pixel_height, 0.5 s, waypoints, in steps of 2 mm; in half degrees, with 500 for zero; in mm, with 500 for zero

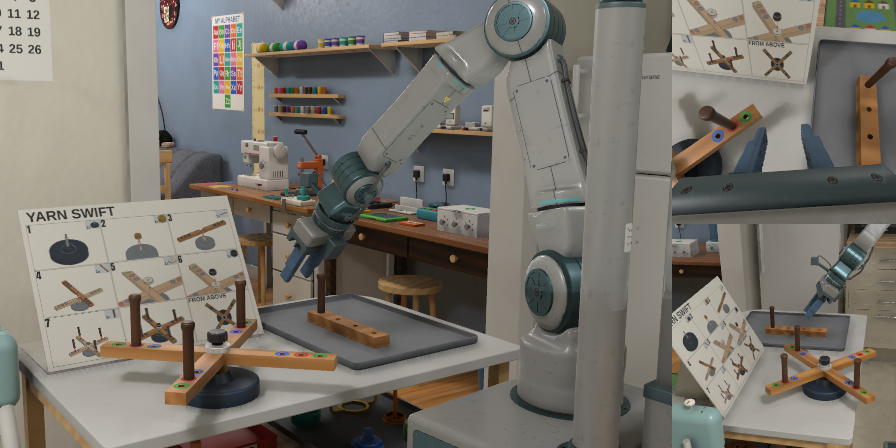R -66 308 1431, -46 79 41, 67 0 74, 40. Camera 1310, 0 15 99, 100 -1 0

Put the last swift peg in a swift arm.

R321255496500545500500
